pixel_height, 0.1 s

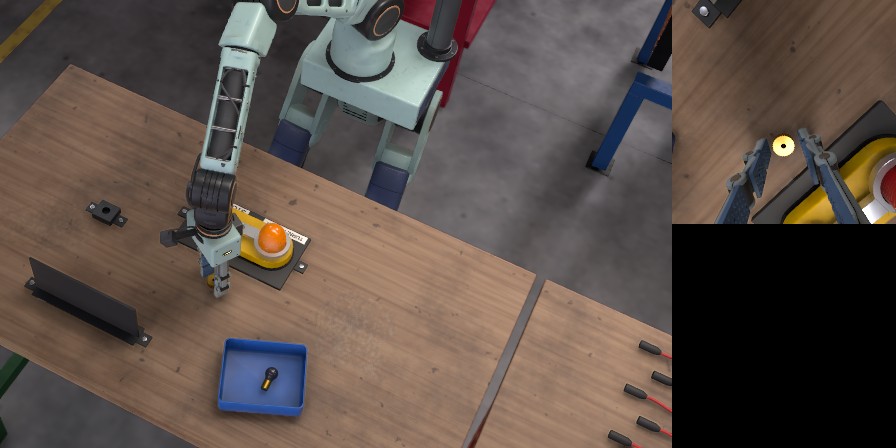R -68 1622 974, 0 100 0, -54 0 84, 40. Camera 1646, 8 82 56, 99 -10 0

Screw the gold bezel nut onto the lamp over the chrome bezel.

R213276025500500500472
